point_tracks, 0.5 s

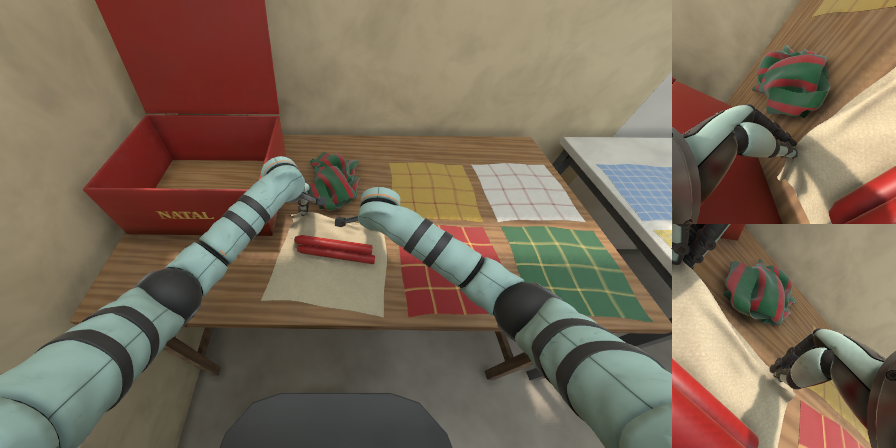R 83 -6 727, 1 58 82, 11 -81 57, 0, tips 12 40 102, 19 40 105, 3 39 104. L -88 -37 746, -1 69 72, -10 72 -69, 0, tips 12 -34 106, 18 -44 106, 2 -40 106. Base. Head 0 46. Camera 1397, 0 -63 -78
0: (370.4, 190.7, 0.630)
1: (365.7, 224.0, 0.722)
2: (366.0, 217.9, 0.733)
3: (0.012, 0.040, 0.102)
4: (0.019, 0.040, 0.105)
5: (0.003, 0.039, 0.104)
10: (299.4, 173.4, 0.659)
11: (302.3, 211.9, 0.739)
12: (303.7, 206.9, 0.753)
13: (0.012, -0.034, 0.106)
14: (0.018, -0.044, 0.106)
15: (0.002, -0.040, 0.106)
base: (0.000, 0.000, 0.000)
head: (0.001, 0.799)

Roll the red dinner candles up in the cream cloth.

0: (370.4, 187.8, 0.631)
1: (365.8, 223.1, 0.719)
2: (366.1, 216.4, 0.733)
3: (0.009, 0.027, 0.102)
4: (0.023, 0.051, 0.107)
5: (0.002, 0.051, 0.107)
10: (298.7, 174.1, 0.653)
11: (301.9, 212.1, 0.735)
12: (303.2, 207.0, 0.748)
13: (0.016, -0.068, 0.090)
14: (0.016, -0.022, 0.095)
15: (0.005, -0.029, 0.099)
